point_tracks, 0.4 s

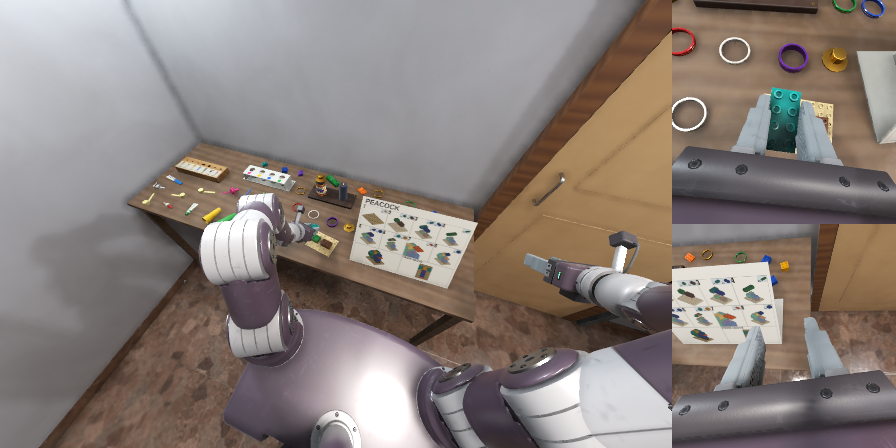R 496 92 537, 12 -14 98, 99 13 -10, 43. L -101 19 970, 36 -8 93, 86 42 -30, 30. Base. Camera 905, 0 -60 -80
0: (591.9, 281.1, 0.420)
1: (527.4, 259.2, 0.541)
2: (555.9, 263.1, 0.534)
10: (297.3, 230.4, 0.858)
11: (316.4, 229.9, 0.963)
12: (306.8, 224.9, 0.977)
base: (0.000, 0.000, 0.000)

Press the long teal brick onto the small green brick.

0: (591.1, 280.5, 0.420)
1: (526.9, 258.8, 0.541)
2: (555.3, 262.7, 0.535)
10: (297.9, 234.5, 0.877)
11: (315.7, 233.0, 0.982)
12: (308.1, 229.1, 0.994)
